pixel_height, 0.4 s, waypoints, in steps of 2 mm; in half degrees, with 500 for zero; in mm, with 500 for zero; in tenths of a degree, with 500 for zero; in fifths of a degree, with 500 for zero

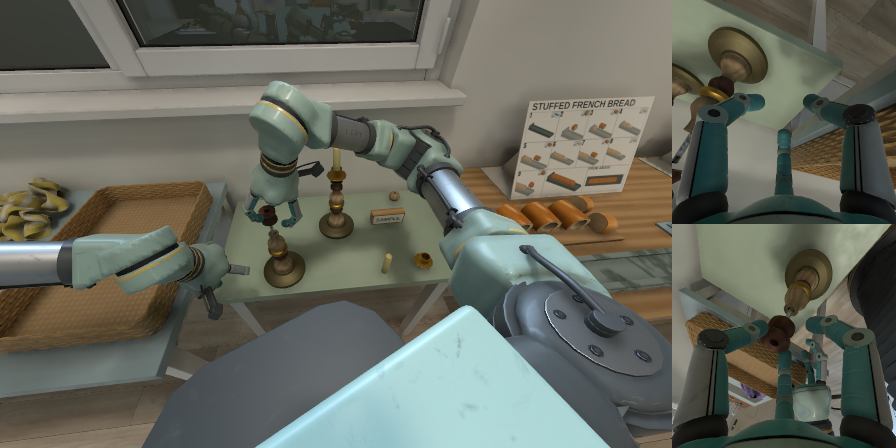R -144 359 355, -31 94 16, 4 18 -98, 45, tips 0 -29 147, 32 18 147, -22 14 147. L -256 466 270, -2 90 44, -54 36 -76, 50, tips 0 33 147, 29 -17 147, -29 -16 147. Base. Head -29 48. Camera 1318, 0 74 67, 100 0 0

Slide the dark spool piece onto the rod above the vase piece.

R272215474500500500485t500507498i500501500m506492497 L226270426500500500501t500501500i501499500m500500500 B500500500 E501500
